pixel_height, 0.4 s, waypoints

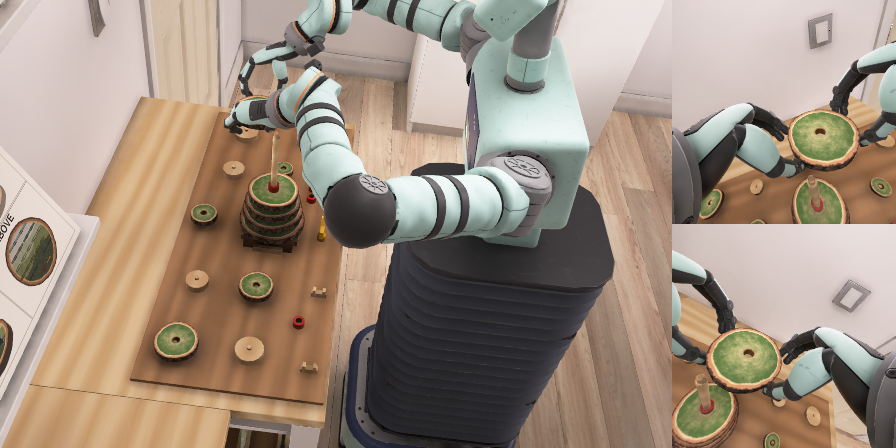R -58 790 1076, -7 94 -33, -98 0 22, 39, tips 12 13 105, 20 65 105, 5 65 105. L -67 791 987, 0 87 50, 100 0 1, 39, tips 12 -13 104, 18 -65 105, 4 -65 105. Base. Camera 1083, 7 72 69, 99 -10 0

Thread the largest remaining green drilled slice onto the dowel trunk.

R265100292500501501485t508505499i500495499m500500500 L257128292500501500485t508498500i501503500m500500500 B500499500
